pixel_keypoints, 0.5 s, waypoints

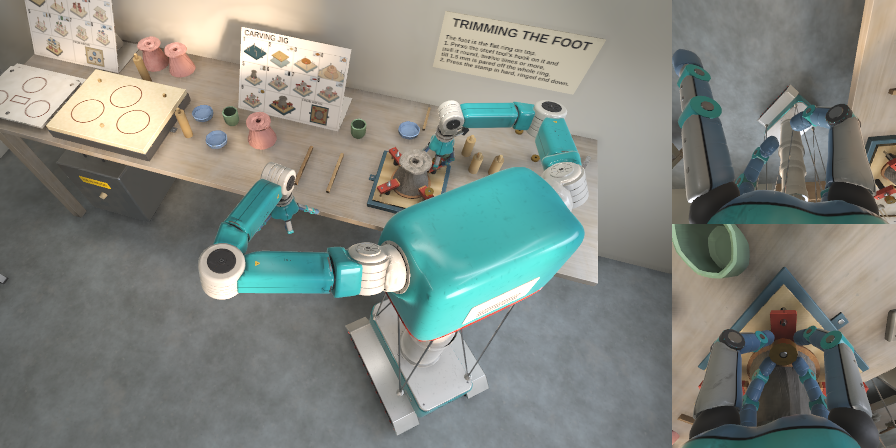R 344 -215 1491, 0 51 86, -29 82 -49, 33, tips 0 -24 122, 23 0 122, 0 23 122, -23 0 122. L -146 -3 1267, -1 52 85, -36 -80 48, 22, tips 0 18 111, 94 0 110, 0 -17 111, -94 0 110. Base. Camera 1256, 0 -52 -86

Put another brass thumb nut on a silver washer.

R608361486602388489599409485t500494501i505500501m500506501r494500501 L445462500447487502451508498t500500500i502500498m500500500r498500498 B500500500
